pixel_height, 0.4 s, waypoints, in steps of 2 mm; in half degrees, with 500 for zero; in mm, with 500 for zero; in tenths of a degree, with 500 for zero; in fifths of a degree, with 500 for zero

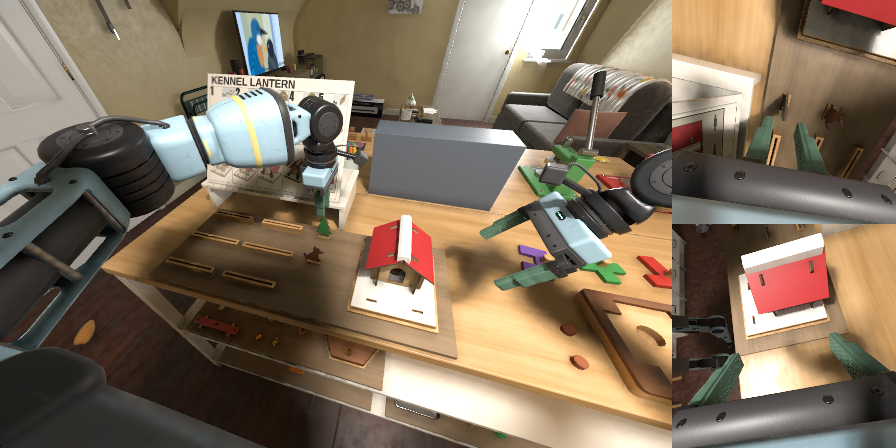R 287 310 261, -55 82 15, 26 0 96, 110. L -32 344 447, 0 100 1, -26 1 -97, 28. Base. Head 15 42. Camera 1267, 0 67 74, 100 0 0

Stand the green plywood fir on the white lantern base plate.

R495254478500500500500 L323222435499500500500 B500500500
